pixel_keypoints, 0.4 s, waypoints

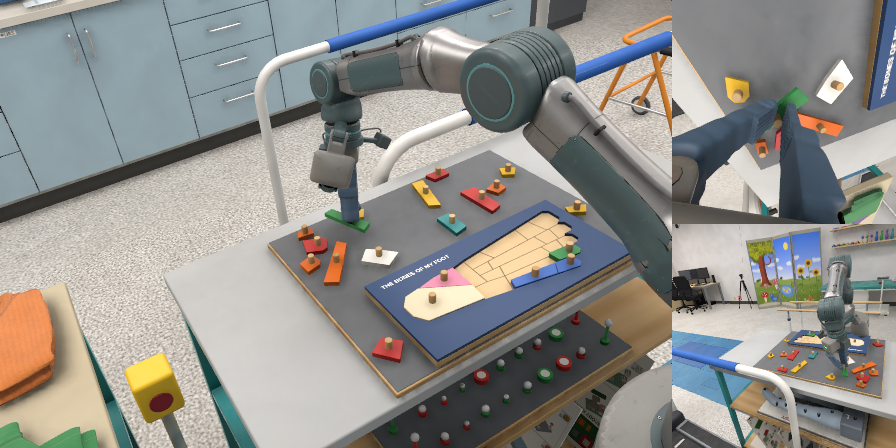R 27 -19 1135, 10 92 38, -6 39 -92, 10. Base. Camera 1508, -11 -81 -58

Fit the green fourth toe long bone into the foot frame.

R577394428584487430591494434 B500500500
